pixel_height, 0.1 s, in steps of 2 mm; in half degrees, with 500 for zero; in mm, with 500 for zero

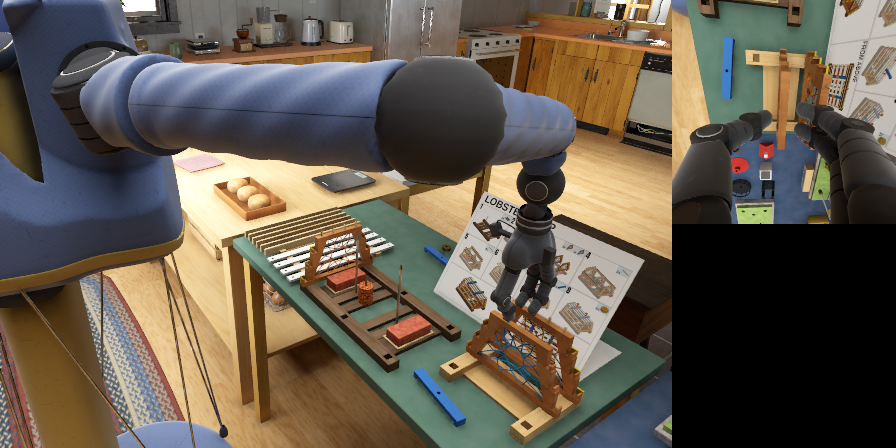R 362 588 817, 5 100 4, 83 -6 55, 30, tips 0 -27 176, 15 25 178, -15 25 178. Camera 1575, 1 45 89, 100 -1 0

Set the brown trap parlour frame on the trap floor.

R524308493499500498500t500501500i500500500m500500500
